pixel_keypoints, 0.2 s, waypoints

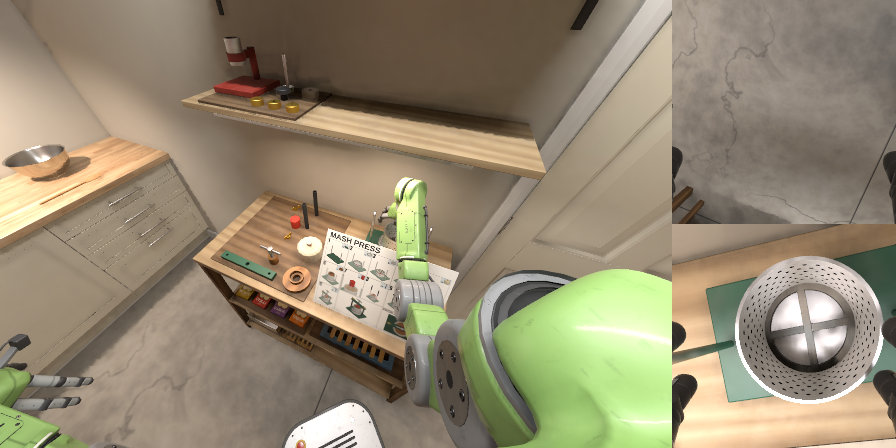R 244 3 891, 9 38 92, 83 48 -28, 116, tips 19 -66 147, 18 66 147, -18 66 147, -18 -66 147. L -642 354 495, -16 50 85, 97 24 4, 126, tips 18 74 147, 18 -74 147, -18 -74 147, -18 74 147. Base. Head -21 46. Camera 1679, 0 -69 -72

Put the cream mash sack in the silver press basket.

R556474461541478469564510467t500507499i500490499m500489499r500510499 L149747499244747499177726500 B500500500
